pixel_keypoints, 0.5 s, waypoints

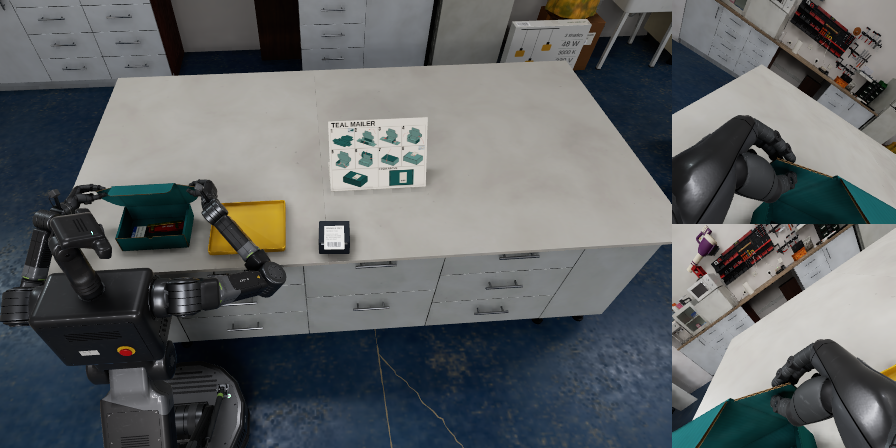R -553 -137 1784, -86 -7 51, 41 -69 59, 7, tips 15 35 125, 24 56 126, 7 58 126, -10 40 66, -22 39 59. L -886 -120 1768, 80 -15 58, 53 64 -55, 8, tips 15 -35 124, 24 -58 125, 6 -58 126, -10 -40 66, -21 -39 60. Base. Camera 1466, 0 -65 -76

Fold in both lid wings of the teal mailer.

R374458492353454498356450494t501517494i498491497m499491496r500500498l501500497 L234469492269460498267456494t501489497i499507498m500507498r500500498l501500498 B500500500
